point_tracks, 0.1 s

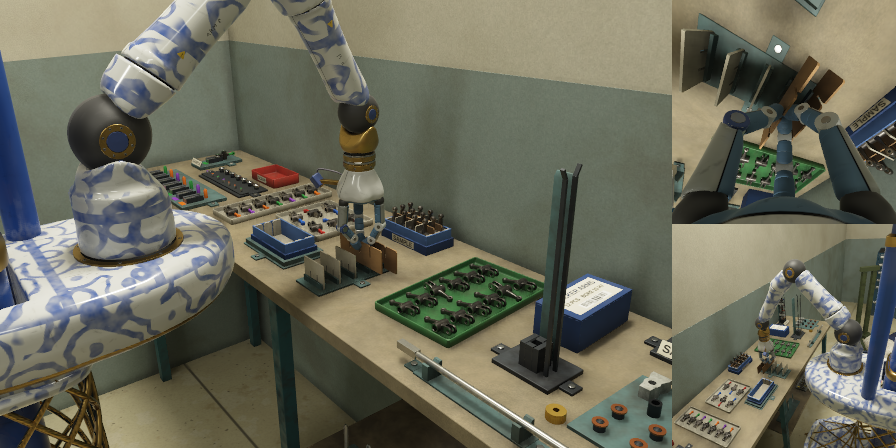R 49 34 1212, 3 93 36, 82 -23 52, 0, tips 0 -9 146, 6 4 146, -5 4 146. Base. Camera 539, -4 -93 -37
0: (358.9, 181.3, 1.168)
1: (356.0, 242.1, 1.206)
2: (364.3, 239.5, 1.217)
3: (0.000, -0.009, 0.146)
4: (0.006, 0.004, 0.146)
5: (-0.005, 0.004, 0.146)
base: (0.000, 0.000, 0.000)

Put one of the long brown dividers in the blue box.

0: (358.1, 167.3, 1.159)
1: (351.2, 230.2, 1.192)
2: (367.6, 225.3, 1.213)
3: (0.000, 0.011, 0.134)
4: (-0.018, -0.011, 0.126)
5: (0.018, -0.011, 0.125)
